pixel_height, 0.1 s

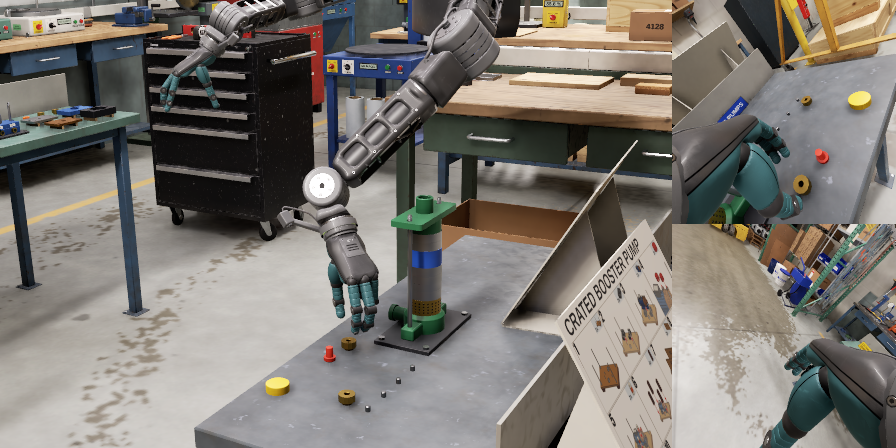R -360 372 2184, 0 100 0, -97 0 -23, 96, tips 15 -12 123, 21 106 124, 4 106 125, -13 107 122. L 10 606 1406, 0 100 1, -47 0 89, 52, tips 15 -13 124, 24 -80 125, 6 -81 126, -10 -40 66. Base. Camera 663, -1 30 95, 100 2 0

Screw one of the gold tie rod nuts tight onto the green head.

R190104291500500500500 L347325041500497500501t500500500i500500500r500500500 B500500500
